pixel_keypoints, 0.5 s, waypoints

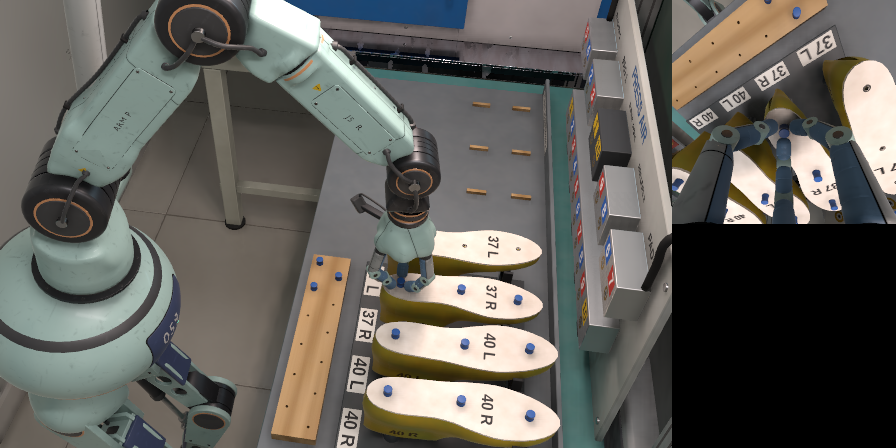R 104 88 1240, 0 68 74, 94 -26 24, 16, tips 0 -16 146, 14 8 146, -14 8 146. Base. Camera 1137, 0 -68 -74

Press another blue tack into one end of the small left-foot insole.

R537464504522548503546536504t500499501i502501501m499501501 B500500500
